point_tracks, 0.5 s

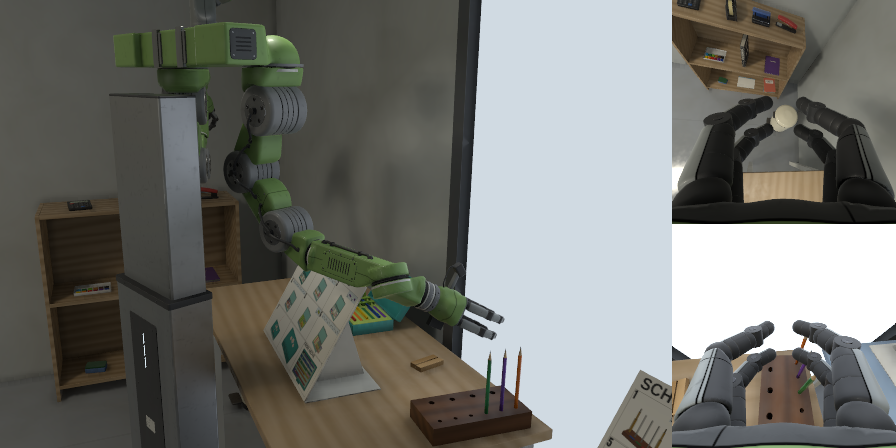R 327 211 1262, 87 39 30, 25 16 -95, 19, tips 18 -18 146, 18 18 147, -18 17 147, -18 -18 146. L -481 -355 2131, -11 48 87, 90 -32 29, 25, tips 18 21 147, 18 -20 147, -18 -20 147, -18 20 147. Base. Camera 1489, 0 -97 -24
0: (442.7, 302.7, 1.226)
1: (484.3, 319.5, 1.281)
2: (493.6, 325.4, 1.243)
3: (0.018, -0.018, 0.146)
4: (0.018, 0.018, 0.147)
5: (-0.018, 0.017, 0.147)
6: (-0.018, -0.018, 0.146)
10: (198.0, 102.3, 2.027)
11: (207.0, 122.5, 2.138)
12: (194.9, 125.9, 2.125)
13: (0.018, 0.021, 0.147)
14: (0.018, -0.020, 0.147)
15: (-0.018, -0.020, 0.147)
16: (-0.018, 0.020, 0.147)
base: (0.000, 0.000, 0.000)

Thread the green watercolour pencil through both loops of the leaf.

0: (432.0, 326.9, 1.199)
1: (481.2, 341.5, 1.238)
2: (487.5, 349.8, 1.200)
4: (0.018, 0.017, 0.147)
5: (-0.018, 0.018, 0.147)
6: (-0.018, -0.018, 0.147)
10: (197.9, 102.3, 2.027)
11: (207.0, 122.5, 2.138)
12: (194.8, 125.9, 2.125)
14: (0.018, -0.021, 0.147)
15: (-0.018, -0.021, 0.147)
16: (-0.018, 0.021, 0.147)
